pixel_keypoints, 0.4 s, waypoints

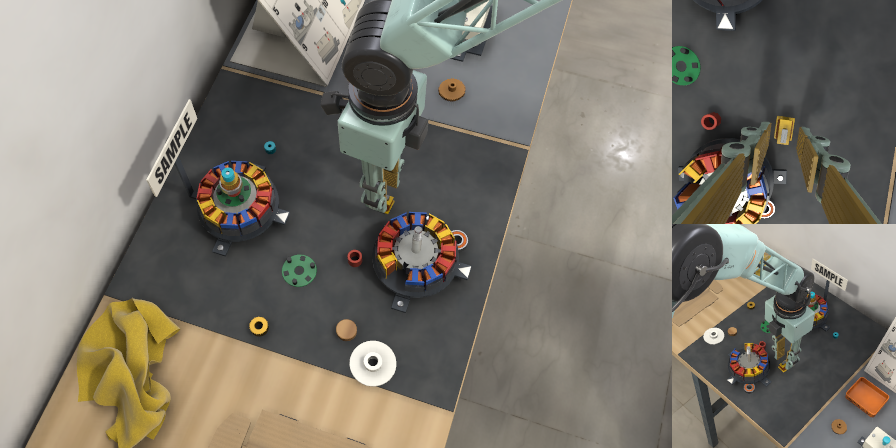R 74 -58 1224, 5 45 89, 43 -82 39, 38. Camera 1131, -5 -45 -89

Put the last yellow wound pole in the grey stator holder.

R547403527539482525554440525
